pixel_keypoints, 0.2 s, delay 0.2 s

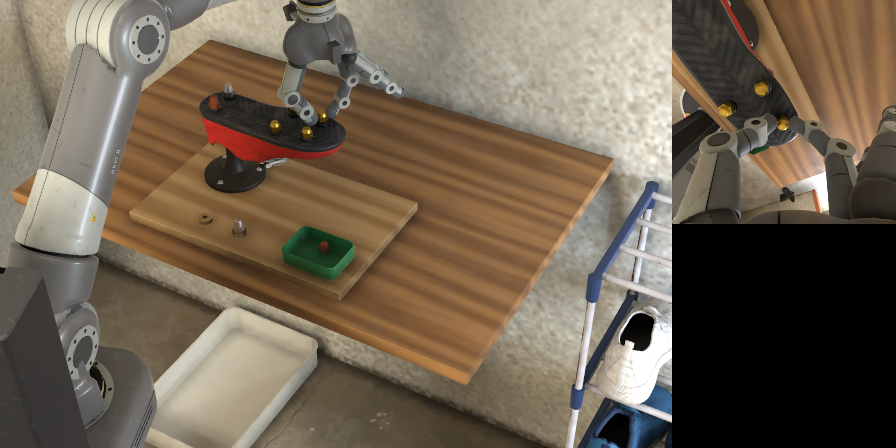R -22 -186 1822, 4 77 64, 89 -32 33, 15, tips 0 -22 176, 30 124 157, 0 16 178, -30 124 157. Camera 1211, -3 -77 -64

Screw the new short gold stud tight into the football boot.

R482233500480329503492329496t500519492i500488510m500475489r500488510
